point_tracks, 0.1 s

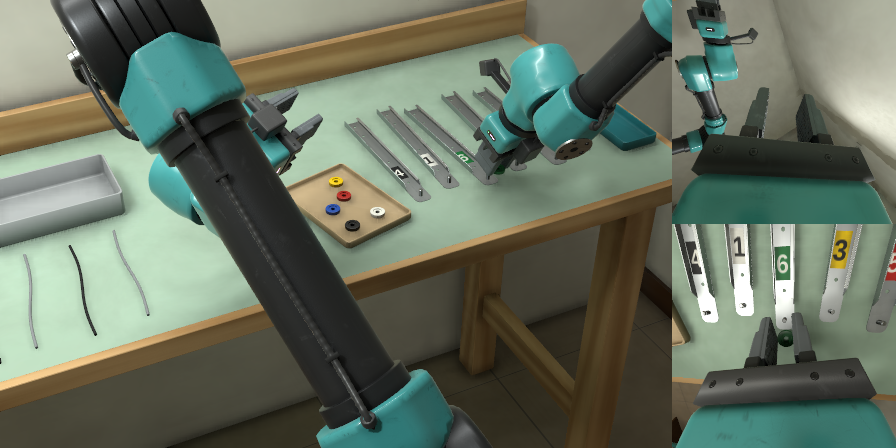R 237 -99 1539, -24 49 83, 82 -36 45, 21. L -49 -141 1331, 64 -47 60, -67 -72 15, 36. Camera 887, -2 -80 -60
0: (525.0, 110.2, 1.439)
1: (482.8, 161.5, 1.530)
2: (503.4, 152.6, 1.549)
10: (231.9, 154.0, 1.258)
11: (282.6, 98.9, 1.335)
12: (311.5, 129.6, 1.327)

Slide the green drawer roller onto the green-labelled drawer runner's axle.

0: (520.2, 108.8, 1.444)
1: (479.9, 159.9, 1.536)
2: (499.1, 151.3, 1.553)
10: (232.1, 153.9, 1.258)
11: (282.8, 98.9, 1.335)
12: (311.7, 129.5, 1.326)
